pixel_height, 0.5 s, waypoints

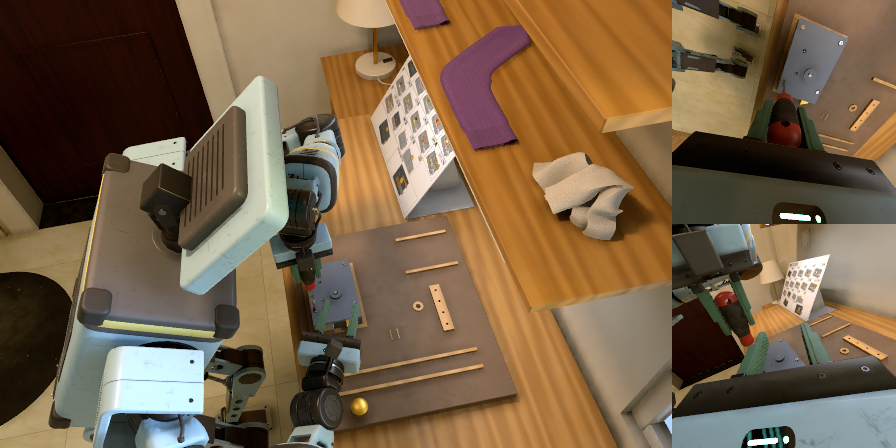R -59 947 550, 20 6 98, 98 0 -20, 46. L -126 937 630, 1 100 0, 96 -1 27, 33. Base. Camera 1152, -6 78 63, 100 7 0

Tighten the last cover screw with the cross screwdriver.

R339308205 L306272217500376499488
